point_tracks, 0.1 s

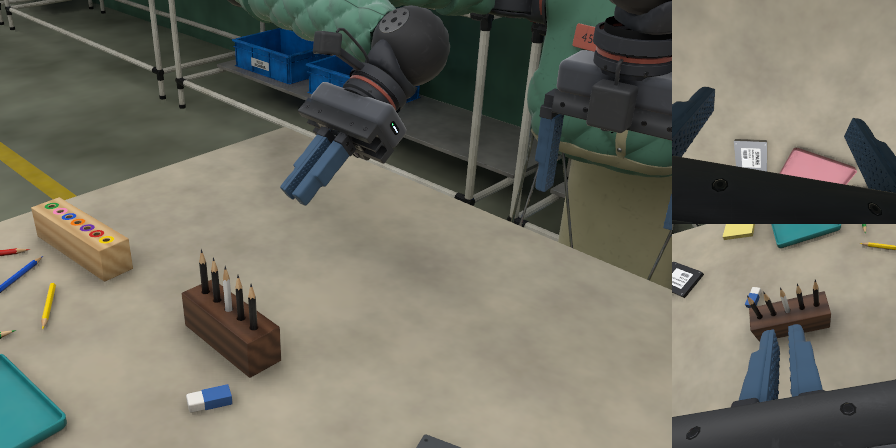R -40 -38 805, -59 78 -19, -68 -36 64, 10. L 249 -27 687, 0 87 49, 78 31 -55, 110. Camera 512, 0 -87 -49
0: (363.7, 104.0, 0.829)
1: (307.3, 192.2, 0.796)
2: (289.3, 183.1, 0.815)
10: (631.5, 65.6, 0.628)
11: (679.5, 214.5, 0.651)
12: (540.6, 174.2, 0.723)

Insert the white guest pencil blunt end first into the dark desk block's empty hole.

done
